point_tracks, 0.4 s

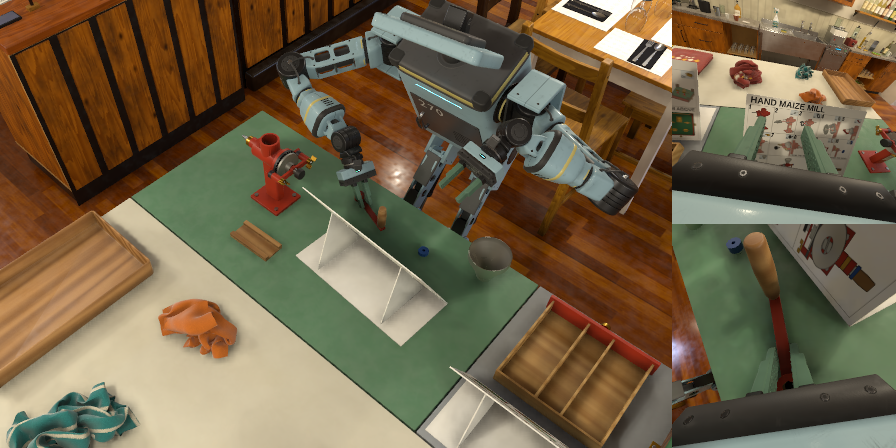R 92 -67 2000, 29 93 22, -89 35 -30, 18. L 284 -82 1555, -74 68 -5, -60 -62 51, 50. Base. Camera 1501, 0 -65 -76
0: (353.2, 165.4, 1.975)
1: (369.4, 199.6, 2.006)
2: (359.0, 203.7, 1.995)
10: (486.8, 156.5, 1.561)
11: (441.4, 181.1, 1.573)
12: (461.1, 197.9, 1.537)
base: (0.000, 0.000, 0.000)

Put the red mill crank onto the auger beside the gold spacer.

0: (352.5, 151.9, 1.943)
1: (368.0, 187.0, 1.976)
2: (362.2, 189.5, 1.971)
10: (486.8, 156.5, 1.561)
11: (441.4, 181.1, 1.573)
12: (461.1, 198.0, 1.537)
